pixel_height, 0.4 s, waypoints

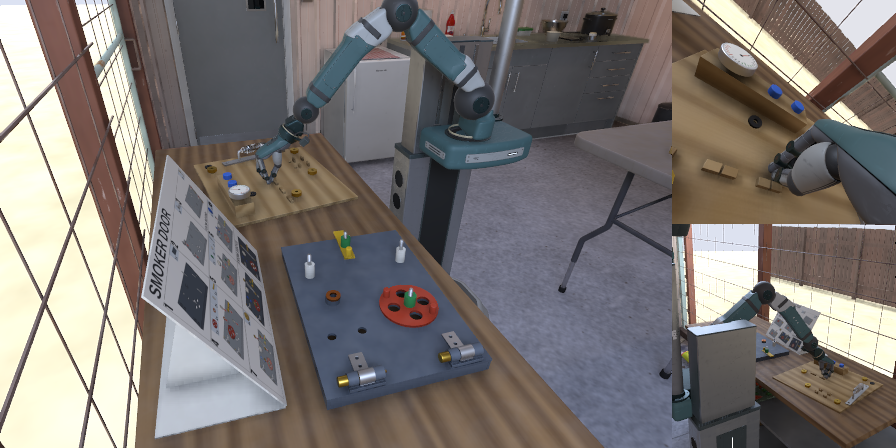R -194 556 1143, -1 100 0, -99 -1 -11, 0, tips 16 46 123, 25 52 126, 6 51 126. Base. Camera 581, 1 53 85, 100 -1 0

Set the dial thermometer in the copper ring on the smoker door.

R268170051500499499514t500483502i500512500m500514500 B500500500
